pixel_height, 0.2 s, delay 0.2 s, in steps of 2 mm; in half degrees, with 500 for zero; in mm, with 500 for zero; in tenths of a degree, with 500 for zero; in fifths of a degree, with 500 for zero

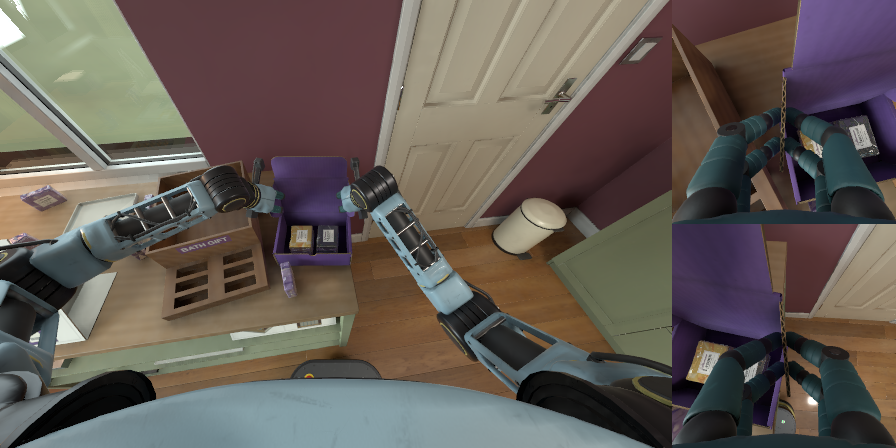R 44 485 423, -12 81 57, 98 0 22, 0, tips 18 -7 131, 19 6 131, -19 9 130, -19 -5 129. L -178 485 420, 12 81 57, 98 0 -22, 0, tips 19 6 131, 19 -7 131, -19 -8 130, -19 5 130. Base. Head 0 54. Camera 1478, 0 82 58, 100 0 0

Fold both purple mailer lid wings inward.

R346205494513532502501t500514493i500476486m500481489r500517490 L276205494512465498500t500484492i500523486m500520489r500483491 B500500500
